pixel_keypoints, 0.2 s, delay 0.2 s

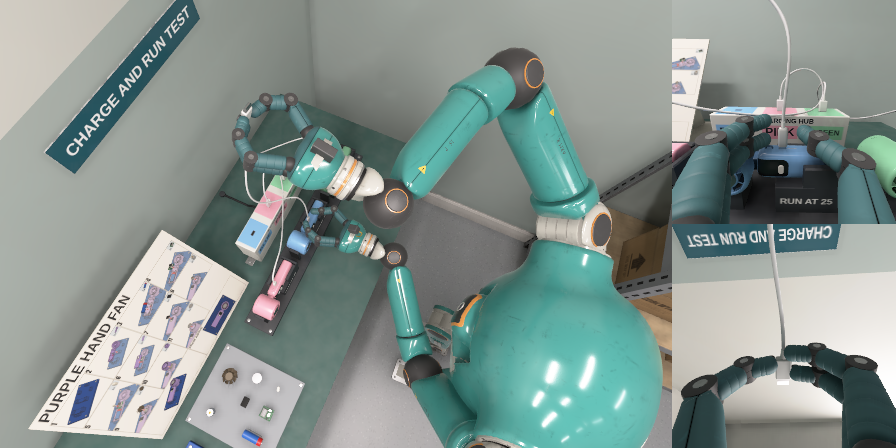R -126 -145 485, -86 -50 -15, -43 84 -31, 8, tips 0 -15 129, 12 8 130, -12 12 130. L -64 -12 964, -91 -41 10, 42 -84 35, 27, tips 0 23 145, 12 -21 147, -12 -22 146. Base. Camera 1012, 1 -35 -94

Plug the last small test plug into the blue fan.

R482407501409329499401346504t500509495i500494497m500492496 L515519502479479504469505501t500500500i500499500m500500500 B500500500
